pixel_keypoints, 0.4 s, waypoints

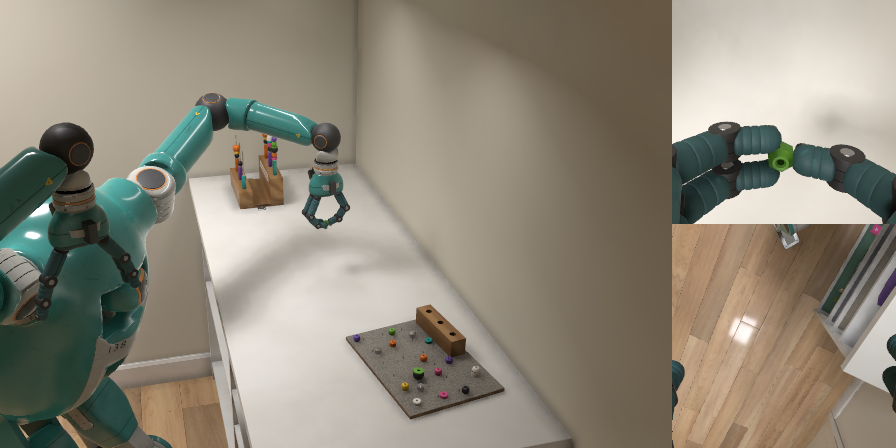R -379 105 1189, -1 90 43, 71 -30 64, 126, tips 0 -75 146, 12 74 147, -12 74 147. L -24 5 1971, 0 91 42, 89 -19 41, 5, tips 0 13 129, 12 -10 131, -12 -10 131. Base. Camera 1772, 0 -90 -43

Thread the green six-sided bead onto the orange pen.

R243496500207627500295577500 L489437500493501499486503500t500498499i500502499m500503499 B446566500
